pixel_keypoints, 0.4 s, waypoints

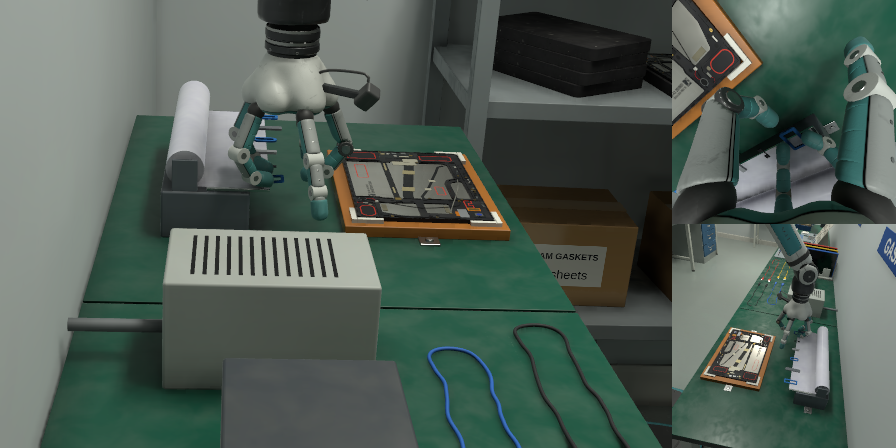R -57 -49 1272, -6 93 37, -99 -2 -10, 38, tips 0 -24 130, 96 -31 142, 18 23 132, -17 22 132, -96 -31 142. Base. Camera 488, 6 -93 -37

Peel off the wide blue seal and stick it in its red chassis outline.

R454281500473436500426434500t500500500i502499499m498498499r501500500l497499497 B500500500
